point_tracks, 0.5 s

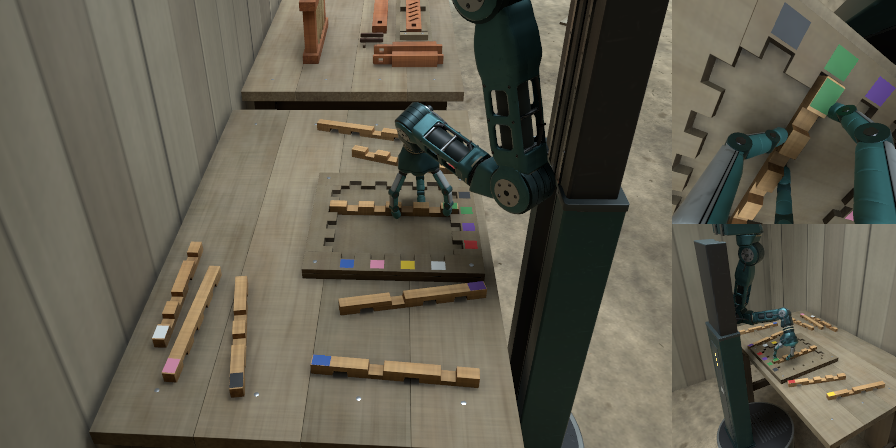R 194 -49 1509, 13 83 54, -9 55 -83, 70, tips 0 -4 150, 55 32 155, -55 32 155. Base. Camera 890, -4 -80 -60
0: (417.2, 154.9, 1.445)
1: (420.1, 191.5, 1.547)
2: (420.6, 212.3, 1.472)
3: (0.000, -0.004, 0.150)
4: (0.055, 0.032, 0.155)
5: (-0.055, 0.032, 0.155)
base: (0.000, 0.000, 0.000)

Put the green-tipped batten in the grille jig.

0: (417.2, 154.9, 1.445)
1: (420.1, 188.9, 1.557)
2: (420.7, 215.3, 1.462)
3: (0.000, -0.014, 0.152)
4: (0.065, 0.038, 0.154)
5: (-0.066, 0.038, 0.153)
